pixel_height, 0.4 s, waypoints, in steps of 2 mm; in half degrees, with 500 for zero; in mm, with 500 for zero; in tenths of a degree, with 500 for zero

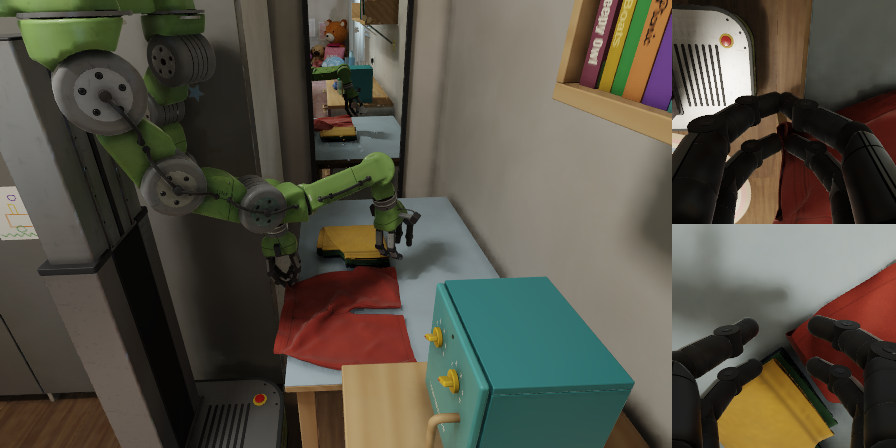R 156 577 919, 27 95 15, -58 28 -76, 36, tips 18 -26 147, 18 26 147, -18 26 147, -18 -26 147. L -153 661 902, 11 99 0, 99 -11 4, 0, tips 19 1 146, 18 -8 147, -18 -7 147, -18 8 147. Base. Camera 1444, -1 48 88, 100 2 0

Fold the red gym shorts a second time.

R397246433500500500499t500500500i500500500m500500500r500500500 L286277391500500500500t500467474i500547460m500547460r500453461 B500500500
